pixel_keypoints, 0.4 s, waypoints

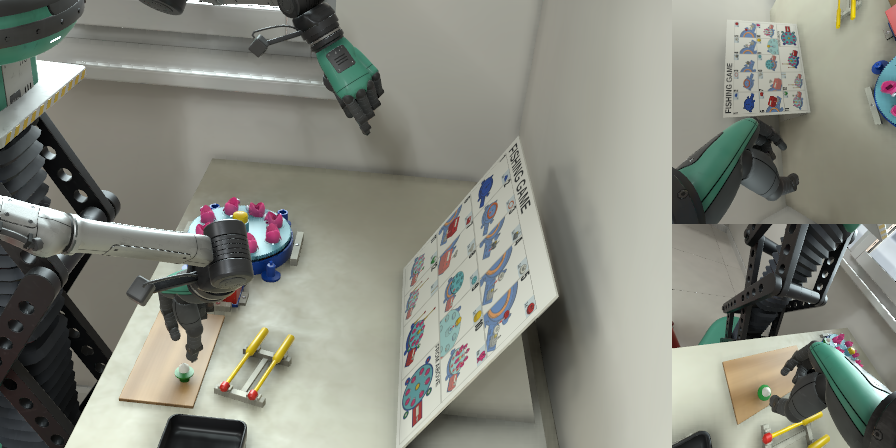R -204 158 1106, -5 86 52, -57 -45 69, 21, tips 15 22 124, 15 72 125, 7 44 74, -10 40 66, -22 39 60. L 36 -176 1391, 27 60 75, -47 -59 65, 25, tips 15 -19 124, 15 -74 126, 6 -44 74, -10 -40 66, -22 -39 60. Base. Camera 1549, 5 -86 -51

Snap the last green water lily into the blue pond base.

R344575497355696498342674495t500500500i500500499m500500500r500500500l500500500 L500265500514334500527354500t500500500i500501500m500500500r500500499l500500500 B500500500
